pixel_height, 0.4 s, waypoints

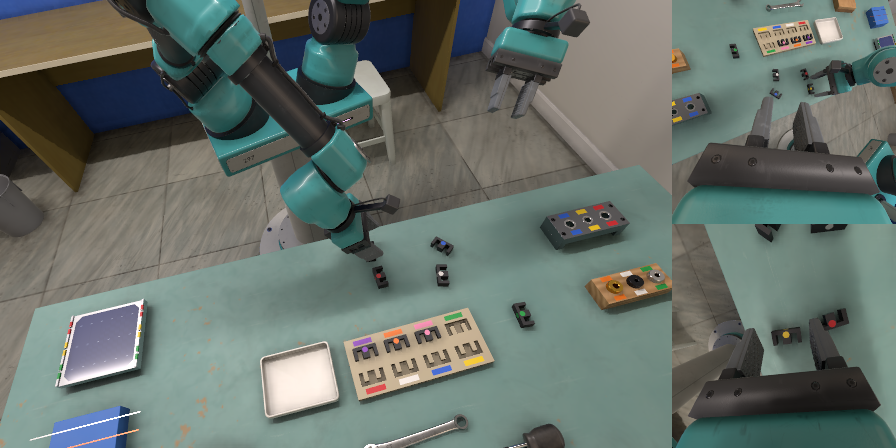R 13 610 404, 51 86 4, 6 1 -100, 58. L 240 374 488, -34 67 -66, -94 -19 29, 28. Camera 663, -7 80 59, 100 9 0

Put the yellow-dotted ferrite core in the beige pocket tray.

R370240050500500500500 L507104290500500500500
